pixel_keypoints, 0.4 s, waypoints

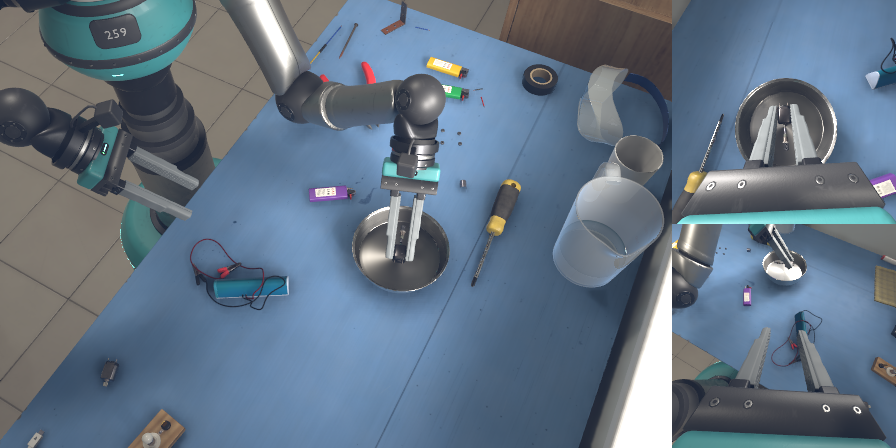R -210 -37 865, 74 39 55, -7 86 -51, 40. L 97 41 942, -9 94 33, -99 -12 9, 18. Camera 885, -1 -51 -86

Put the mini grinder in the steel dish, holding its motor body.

L573437518556547516569550518
